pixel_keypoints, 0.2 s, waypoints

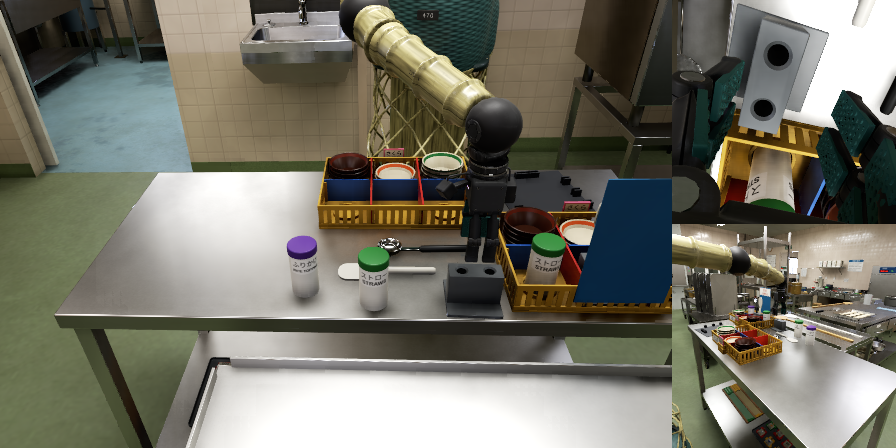R 261 32 941, 5 82 57, 10 -57 81, 65. Base. Camera 697, -4 -83 -56

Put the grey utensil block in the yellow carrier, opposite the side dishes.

R650455498645560497639519498 B500500500
